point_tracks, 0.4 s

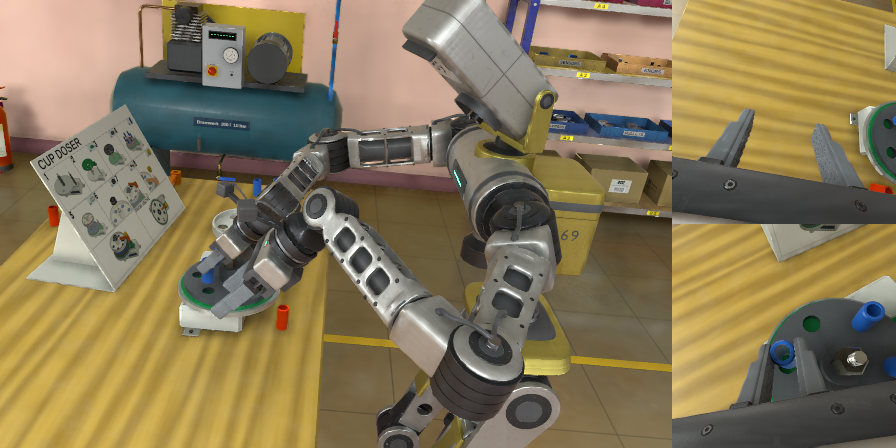R -243 75 1218, -68 54 51, 33 -40 86, 22. L -160 106 936, -73 58 35, 9 -43 90, 60. Base. Camera 761, 9 -89 -44
0: (245.7, 228.9, 1.157)
1: (202.3, 267.4, 1.200)
2: (213.1, 257.5, 1.236)
10: (283.9, 248.8, 0.894)
11: (232.8, 281.2, 0.973)
12: (219.5, 310.3, 0.900)
base: (0.000, 0.000, 0.000)

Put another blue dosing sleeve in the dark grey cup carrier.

0: (246.4, 233.4, 1.156)
1: (203.5, 271.5, 1.200)
2: (213.1, 262.7, 1.232)
10: (284.0, 248.9, 0.894)
11: (232.8, 281.3, 0.973)
12: (219.6, 310.4, 0.900)
